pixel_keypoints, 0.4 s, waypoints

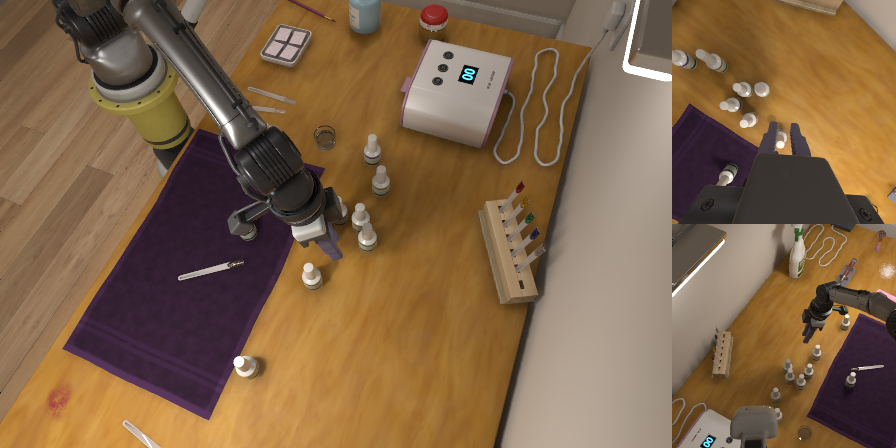R -4 32 693, 28 41 87, 18 86 -47, 18. Camera 775, -7 -44 -89

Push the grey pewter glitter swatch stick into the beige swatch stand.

R415473565413518552417549553
